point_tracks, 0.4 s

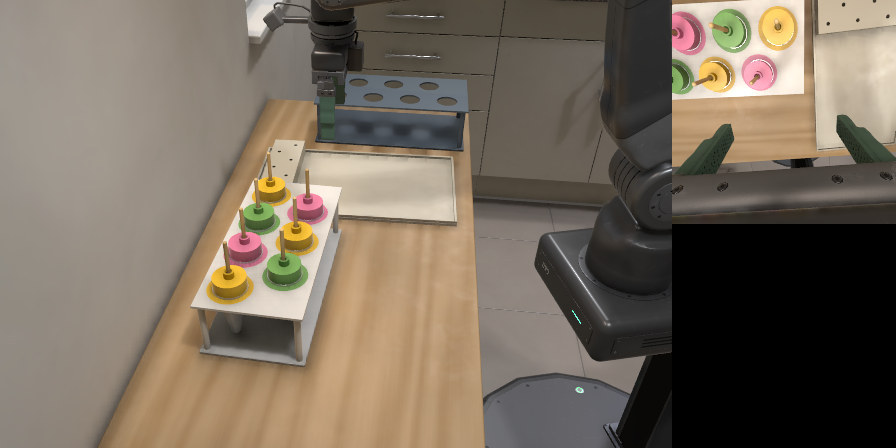R -4 -173 1026, 1 80 60, 13 -59 79, 110. Base. Camera 737, -1 -80 -60
0: (331.6, 37.7, 0.954)
1: (326.6, 132.4, 0.975)
2: (337.7, 94.1, 1.077)
base: (0.000, 0.000, 0.000)

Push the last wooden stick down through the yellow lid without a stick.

done
